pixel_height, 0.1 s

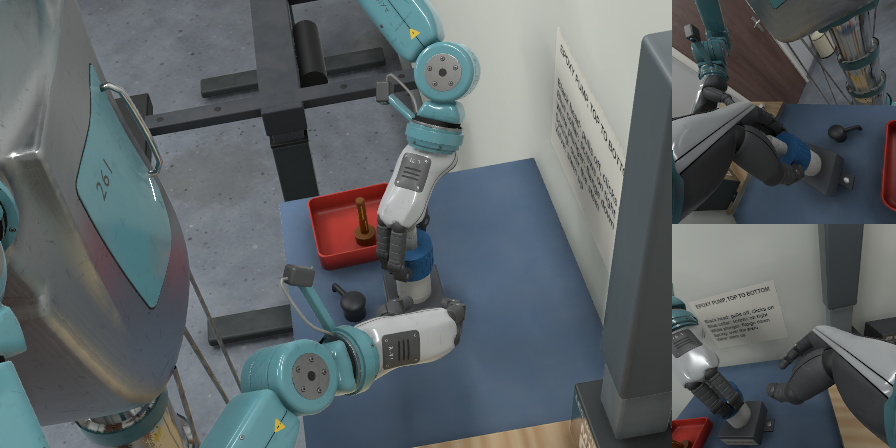R -3 783 617, 12 58 81, 99 0 -15, 16, tips 16 25 125, 15 68 125, 6 44 74. L -20 829 741, 0 100 0, 47 0 88, 45, tips 15 -16 124, 21 -76 126, 3 -76 125. Camera 955, -9 72 69, 99 13 0

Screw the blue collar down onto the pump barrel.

R425305172500500500500t500500500i500500500m500500500 L408249126501549499485t500480496i499512497m500507498
